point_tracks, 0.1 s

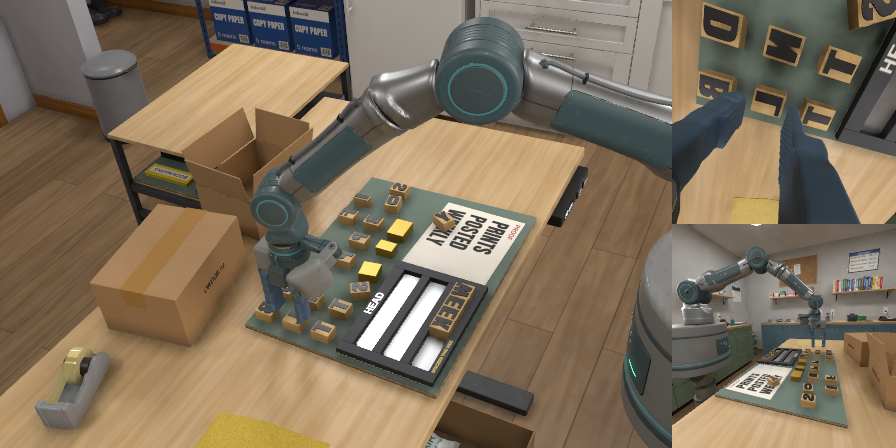R -63 154 1307, 10 78 62, 86 24 -44, 40. Base. Camera 982, -10 -78 -62
0: (289.7, 259.6, 1.232)
1: (285.0, 306.1, 1.320)
2: (313.7, 316.1, 1.293)
base: (0.000, 0.000, 0.000)

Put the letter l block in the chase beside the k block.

0: (290.9, 263.4, 1.240)
1: (285.9, 309.3, 1.327)
2: (314.5, 319.4, 1.301)
